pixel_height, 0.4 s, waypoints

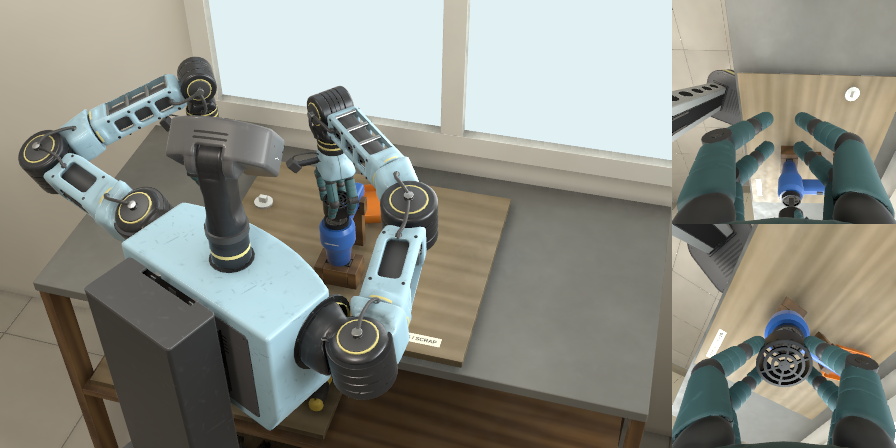R -58 1221 1462, 1 100 0, -29 0 96, 38, tips 19 -27 130, 19 28 131, -19 29 131, -19 -28 131. L -302 1188 1519, 0 100 0, 30 0 95, 22, tips 19 19 131, 19 -19 131, -19 -19 131, -19 19 131. Base. Camera 1444, -3 66 75, 100 5 0

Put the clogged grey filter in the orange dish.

R398227243500516501485t499523491i500462482m500461482r500539482 L283182256495500484501t500501500i500500500m500500500r500500500 B500500500
